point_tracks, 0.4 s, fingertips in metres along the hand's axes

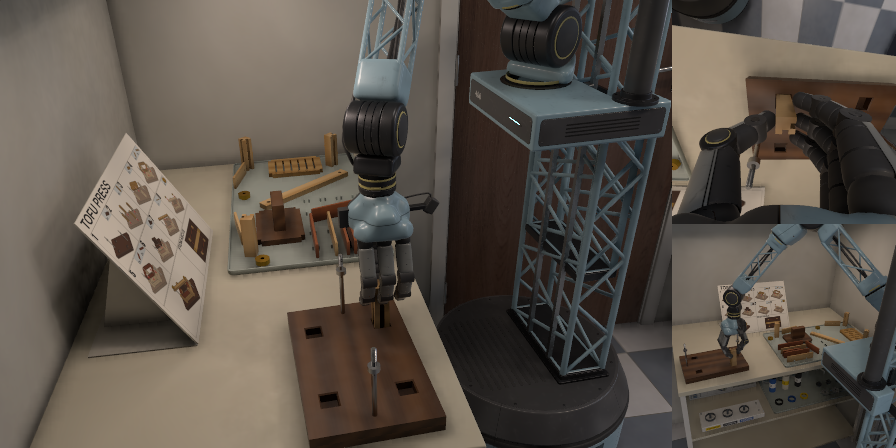R 75 105 1018, 5 90 43, 18 42 -89, 22, tips 0 -22 175, 30 20 178, 0 23 179, -30 20 178. Camera 687, -4 -88 -48
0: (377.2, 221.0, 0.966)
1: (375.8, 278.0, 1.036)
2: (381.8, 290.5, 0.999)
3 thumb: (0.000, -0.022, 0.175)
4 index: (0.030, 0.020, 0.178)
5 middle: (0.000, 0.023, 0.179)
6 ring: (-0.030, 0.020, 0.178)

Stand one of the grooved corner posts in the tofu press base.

0: (377.3, 223.6, 0.967)
1: (375.8, 280.2, 1.039)
2: (381.9, 293.2, 1.000)
3 thumb: (0.000, -0.023, 0.175)
5 middle: (0.000, 0.024, 0.179)
